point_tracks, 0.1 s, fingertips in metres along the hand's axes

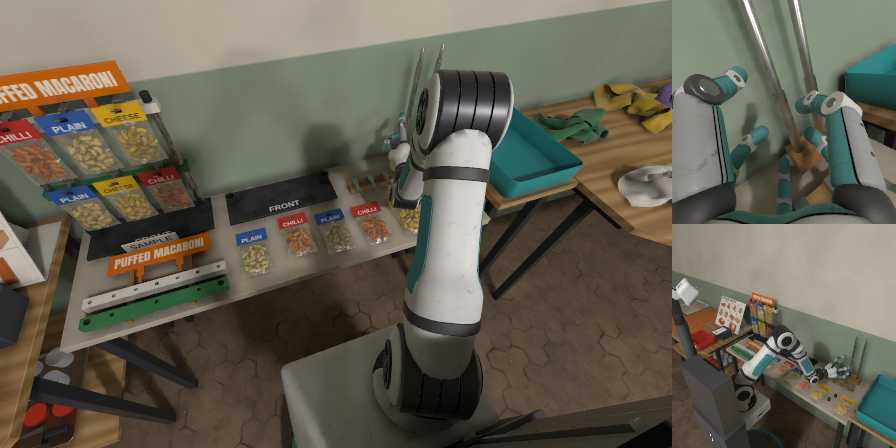R 219 -271 940, 15 -78 60, 31 62 72, 105, tips 0 -75 147, 33 -10 146, 21 29 146, -42 57 147, -27 -9 146. Base. Camera 718, 0 -61 -79
0: (404.7, 161.8, 0.867)
1: (402.2, 119.2, 0.895)
2: (407.7, 152.2, 0.985)
3 thumb: (0.000, -0.075, 0.147)
4 index: (0.033, -0.010, 0.146)
5 middle: (0.021, 0.029, 0.146)
6 ring: (-0.042, 0.057, 0.147)
7 little: (-0.027, -0.009, 0.146)
base: (0.000, 0.000, 0.000)

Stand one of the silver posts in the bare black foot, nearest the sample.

0: (404.7, 161.8, 0.868)
1: (402.1, 118.9, 0.894)
2: (407.8, 152.6, 0.986)
5 middle: (0.021, 0.028, 0.146)
6 ring: (-0.044, 0.061, 0.146)
7 little: (-0.027, -0.008, 0.146)
